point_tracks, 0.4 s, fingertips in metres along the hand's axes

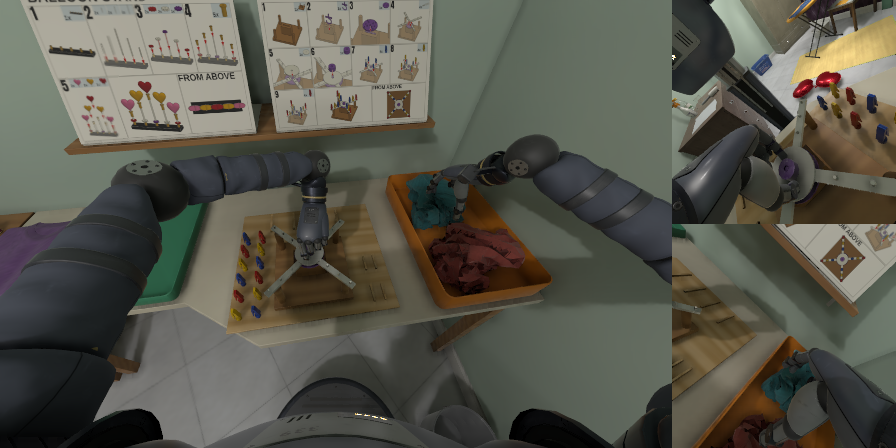R 286 -59 595, -1 66 75, -32 -72 62, 92, tips 15 -7 124, 24 101 125, 6 100 125, -10 40 66, -21 40 60. L -73 68 610, -1 66 75, 7 -75 66, 21, tips 16 -22 124, 15 -71 125, 7 -45 63, -10 -43 56, -22 -42 51. Base. Head 0 49. Camera 631, 0 -66 -75
0: (462.2, 162.0, 0.505)
1: (456.4, 215.6, 0.561)
2: (430.4, 187.9, 0.630)
3 thumb: (0.015, -0.007, 0.124)
4 index: (0.024, 0.101, 0.125)
5 middle: (0.006, 0.100, 0.125)
6 ring: (-0.010, 0.040, 0.066)
7 little: (-0.021, 0.040, 0.060)
10: (303.9, 218.1, 0.520)
11: (309.1, 241.9, 0.624)
12: (306.9, 254.3, 0.597)
13 thumb: (0.016, -0.022, 0.124)
14 index: (0.015, -0.071, 0.125)
15 middle: (0.007, -0.045, 0.063)
16 ring: (-0.010, -0.043, 0.056)
17 little: (-0.022, -0.042, 0.051)
base: (0.000, 0.000, 0.000)
head: (0.000, 0.853)

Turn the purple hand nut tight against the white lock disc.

0: (461.9, 162.1, 0.505)
1: (456.2, 215.8, 0.561)
2: (430.1, 188.0, 0.631)
10: (302.6, 217.9, 0.521)
11: (302.6, 243.6, 0.620)
12: (312.3, 252.3, 0.601)
13 thumb: (0.015, -0.022, 0.124)
15 middle: (0.007, -0.044, 0.068)
16 ring: (-0.010, -0.041, 0.060)
17 little: (-0.022, -0.041, 0.052)
